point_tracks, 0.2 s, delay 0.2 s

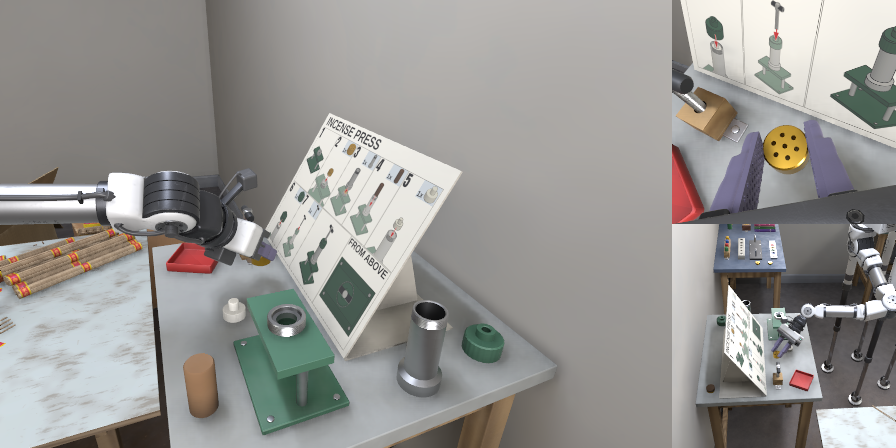R -133 46 707, 33 33 88, 88 24 -42, 33. Base. Camera 1192, 5 -91 -42
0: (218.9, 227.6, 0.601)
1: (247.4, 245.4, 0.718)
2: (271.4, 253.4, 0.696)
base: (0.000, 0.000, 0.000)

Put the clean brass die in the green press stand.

0: (234.6, 226.1, 0.502)
1: (263.3, 248.0, 0.616)
2: (275.8, 250.7, 0.611)
